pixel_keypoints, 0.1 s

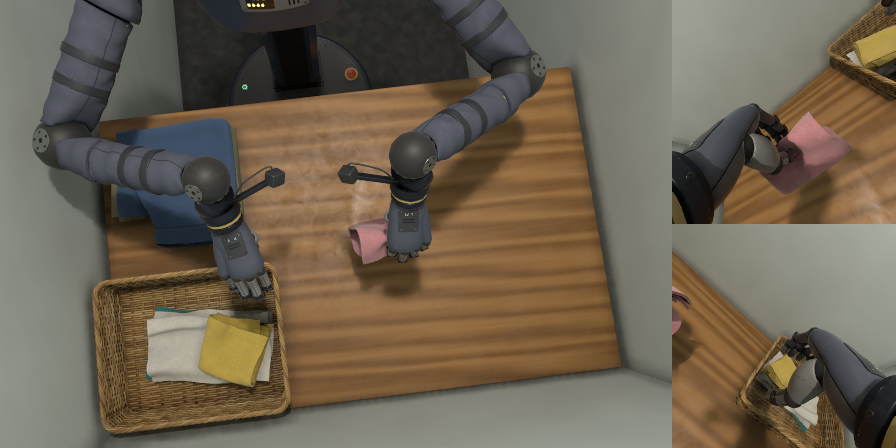R -142 79 904, 6 29 96, 30 91 -29, 65, tips 15 7 124, 21 87 125, 4 87 125, -13 88 121, -28 90 109. L 109 27 930, 0 15 99, -5 -99 15, 14, tips 17 -33 123, 21 -63 126, 4 -61 125, -13 -57 122, -27 -58 109. Base. Camera 1169, 0 -10 -100

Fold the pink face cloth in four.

R408539500418532499429592501t500500500i500500500m500500500r500500500l500500500 L571485485561493486561508488t500487496i500511497m500504498r500502499l500500500 B500500500
